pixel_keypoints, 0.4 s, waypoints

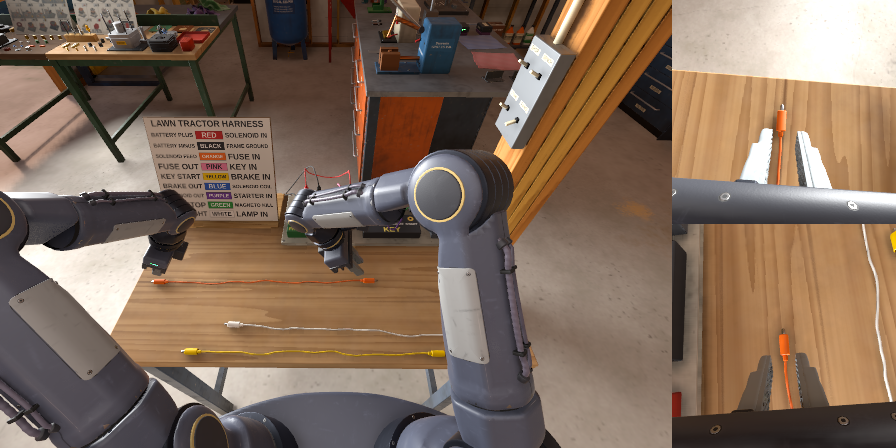R 54 103 726, 50 57 65, -2 75 -66, 22. L -432 102 723, -50 56 66, 2 -75 66, 22. Base. Head 0 49. Camera 692, 0 -66 -75

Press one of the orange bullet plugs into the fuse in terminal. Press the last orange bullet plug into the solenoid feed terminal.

R495552590530568555530588558 L347554591327570555321591557 B500500500 E499500
